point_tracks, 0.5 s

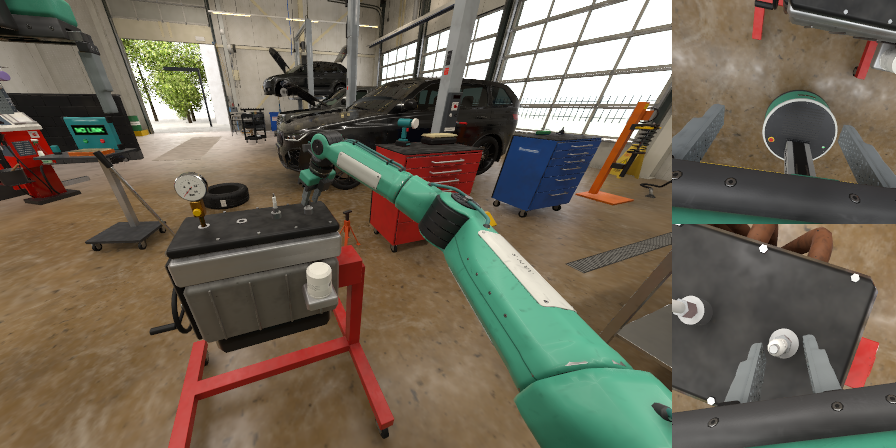R -89 -81 761, -32 66 68, 68 -34 65, 37. L -401 -171 321, 0 88 47, 95 -15 28, 110. Camera 337, 0 -88 -47
0: (318.3, 170.3, 0.679)
1: (302.4, 201.6, 0.742)
2: (315.0, 197.0, 0.779)
10: (-4.5, -11.9, 0.264)
11: (110.9, 103.4, 0.339)
12: (-7.6, 103.3, 0.302)

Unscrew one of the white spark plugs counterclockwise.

0: (298.2, 172.0, 0.664)
1: (298.5, 198.9, 0.766)
2: (314.3, 200.3, 0.754)
10: (-4.3, -11.5, 0.265)
11: (110.8, 103.7, 0.339)
12: (-7.5, 103.5, 0.303)
